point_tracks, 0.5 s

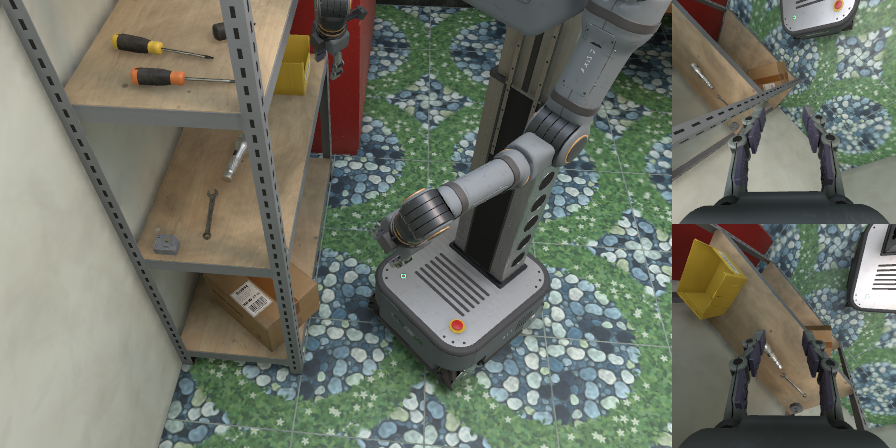R -20 -391 1456, -7 32 95, 61 76 -21, 50. L 99 43 1129, -17 25 95, 53 84 -13, 51. Camera 1812, -2 -63 -78
0: (329.6, 32.6, 1.343)
1: (318.0, 52.9, 1.464)
2: (335.4, 73.2, 1.449)
10: (404.9, 230.6, 1.015)
11: (397.2, 261.5, 1.124)
12: (377.2, 230.1, 1.133)

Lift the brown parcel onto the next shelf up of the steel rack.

0: (330.2, 30.5, 1.342)
1: (318.4, 49.4, 1.463)
2: (335.7, 70.1, 1.450)
10: (371.5, 222.0, 1.025)
11: (355.4, 229.3, 1.147)
12: (341.9, 196.2, 1.129)
